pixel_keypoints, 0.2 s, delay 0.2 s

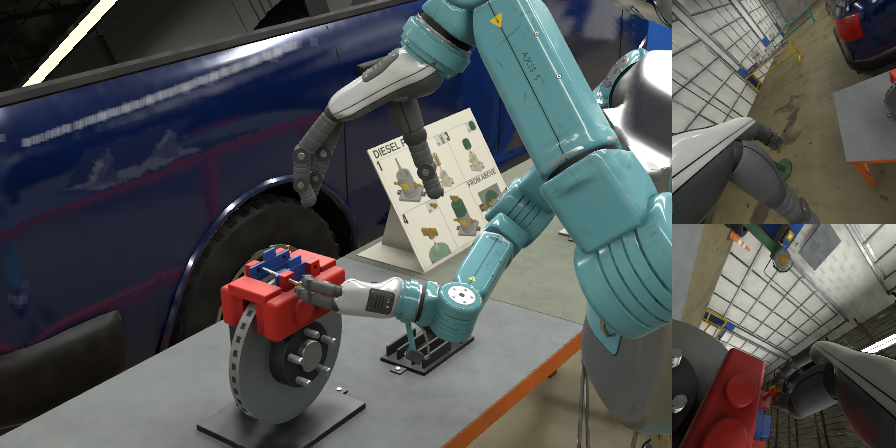R -39 93 1507, -78 -23 59, -59 -8 -80, 0, tips 13 41 123, 25 61 126, 6 49 122. L 34 -34 948, 4 93 37, 100 -1 -8, 96, tips 15 12 123, 21 -106 124, 4 -106 125. Base. Camera 923, -4 -93 -36

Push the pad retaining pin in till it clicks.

R535614498476587500468587500t505522490i496483493m499493496 L530259500 B500500500
